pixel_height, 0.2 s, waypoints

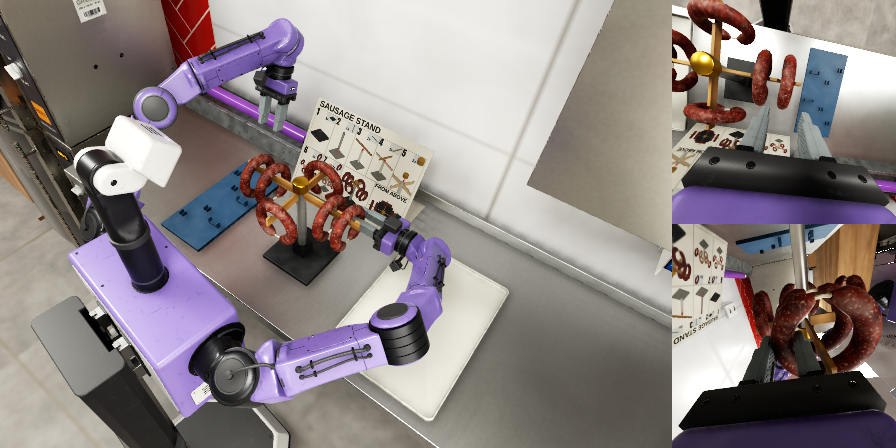R 92 876 800, -80 1 60, -60 2 -80, 30. L -144 732 994, -20 95 -25, -80 0 60, 41. Base. Camera 1104, 3 75 66, 100 -4 0

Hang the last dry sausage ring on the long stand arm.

R359216229500500500515 L270121373 B500500500
